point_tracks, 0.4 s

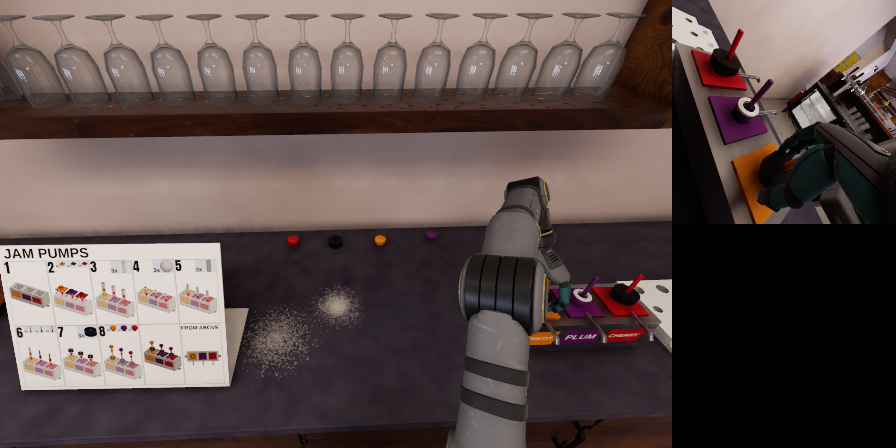R 428 147 649, 0 78 63, 44 57 -70, 49, tips 12 8 104, 18 69 105, 3 71 105. Base. Camera 662, 0 -78 -63
0: (565.5, 251.9, 0.574)
1: (524.4, 281.4, 0.674)
2: (554.1, 305.3, 0.625)
3: (0.012, 0.008, 0.104)
4: (0.018, 0.069, 0.105)
5: (0.003, 0.071, 0.105)
base: (0.000, 0.000, 0.000)

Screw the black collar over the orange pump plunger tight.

0: (565.0, 251.3, 0.574)
1: (520.6, 284.2, 0.667)
2: (556.7, 300.9, 0.633)
3: (0.012, 0.009, 0.104)
4: (0.018, 0.070, 0.105)
5: (0.004, 0.071, 0.105)
